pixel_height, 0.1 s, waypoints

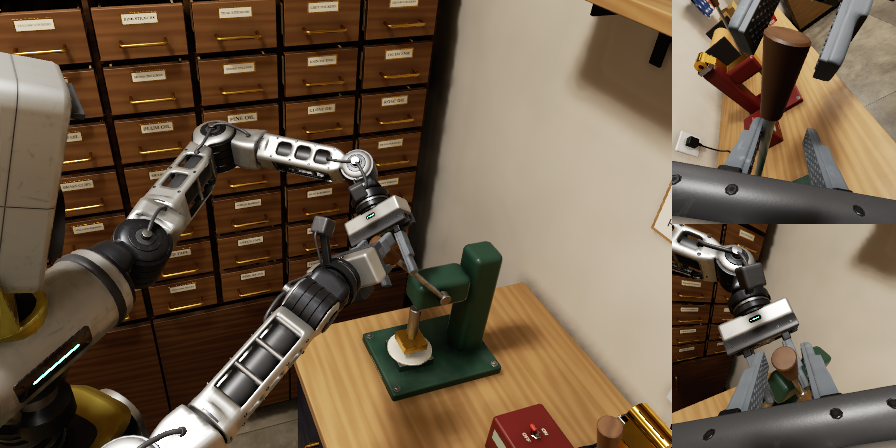R 82 572 739, 47 16 87, 76 -58 -30, 37. L 126 647 758, 32 48 -82, -76 64 8, 44. Camera 938, 2 59 81, 100 -3 0

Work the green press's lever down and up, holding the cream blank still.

R374244366500500500463 L397272291500500500499
